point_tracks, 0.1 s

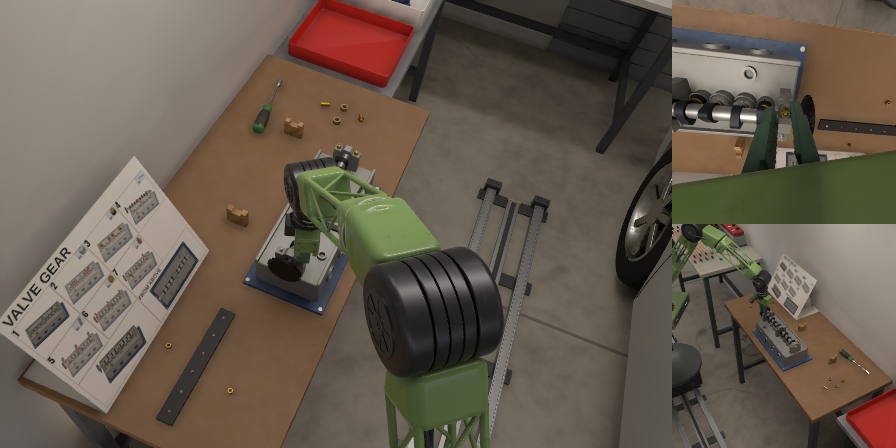R -67 69 1248, -11 58 81, -2 81 -59, 18. Base. Camera 1205, 11 -58 -81
0: (307.1, 222.5, 1.151)
1: (303.7, 248.0, 1.259)
2: (302.8, 263.1, 1.237)
base: (0.000, 0.000, 0.000)

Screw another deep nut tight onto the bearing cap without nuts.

0: (307.1, 223.1, 1.153)
1: (303.8, 249.1, 1.260)
2: (302.6, 262.9, 1.239)
